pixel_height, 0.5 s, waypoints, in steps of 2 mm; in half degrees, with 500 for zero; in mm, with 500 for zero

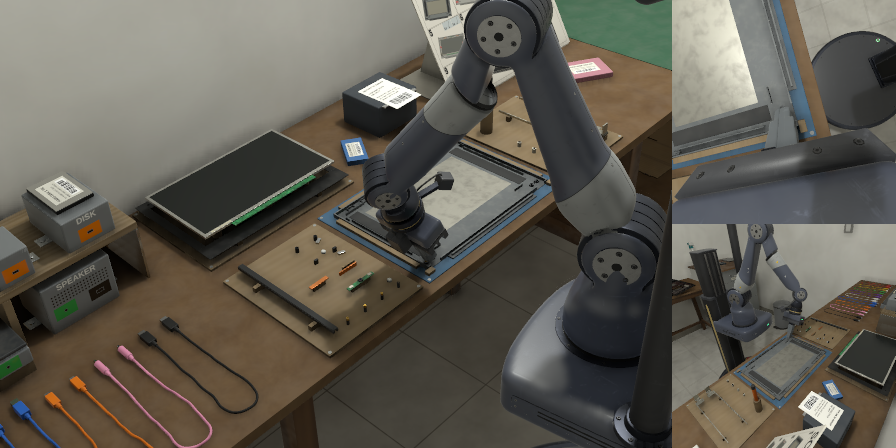R 90 992 1205, 31 90 30, 69 0 -72, 0. Camera 1816, -4 60 80, 100 7 0

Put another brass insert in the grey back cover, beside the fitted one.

R413258419487486509515
